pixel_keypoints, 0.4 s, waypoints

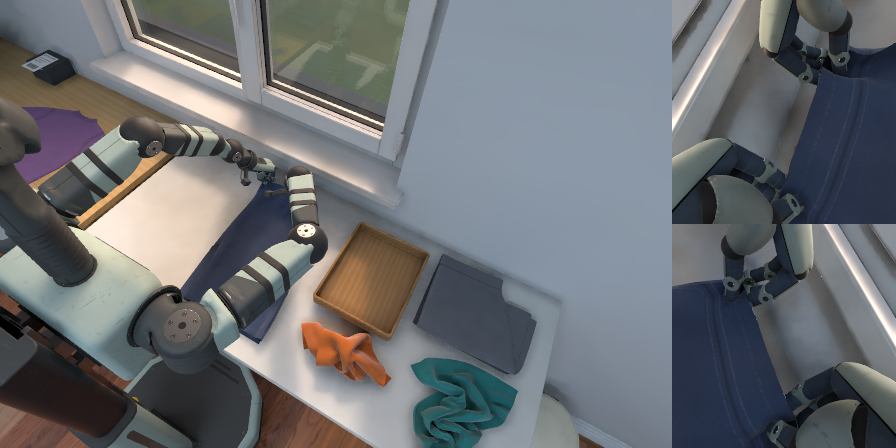R -123 -78 1259, -4 62 78, 5 -78 62, 0, tips 13 43 100, 18 50 106, 1 46 104, -11 42 102. L -233 -137 1291, -11 58 81, -84 38 -38, 0, tips 16 -42 101, 18 -48 106, 5 -43 103, -11 -41 103. Base. Camera 1028, 7 -60 -80

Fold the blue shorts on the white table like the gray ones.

R460422498461465498462458498t506529479i497473486m503489494r500500500 L428398497426439496434435499t503470477i498527485m499507496r500499500
